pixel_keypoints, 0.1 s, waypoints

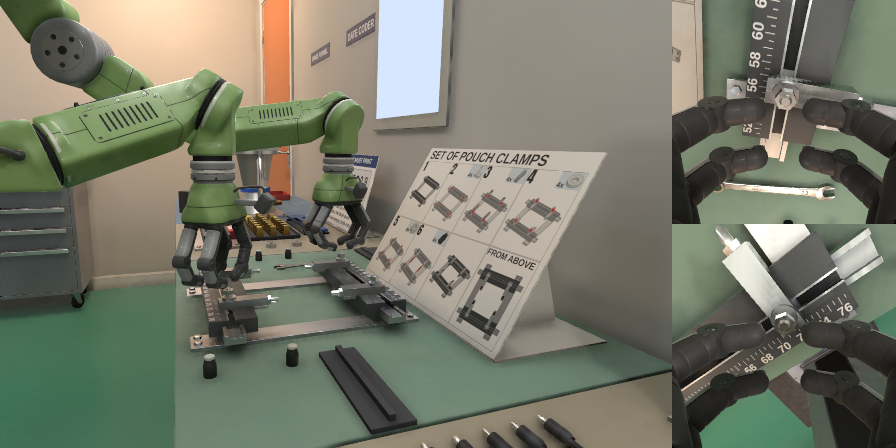R -171 88 647, -1 98 17, -27 17 -95, 21, tips 18 -18 130, 18 19 130, -18 19 130, -18 -19 130. L 2 49 879, -1 98 18, -88 7 -47, 21, tips 18 18 131, 18 -19 130, -18 -18 130, -18 19 130. Base. Camera 273, 1 -98 -18

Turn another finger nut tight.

R377479499387594503374609494t500499500i500501500m500500500r500500500 L500454500492546500506543502t500500500i500500500m500500500r500500500 B500500500
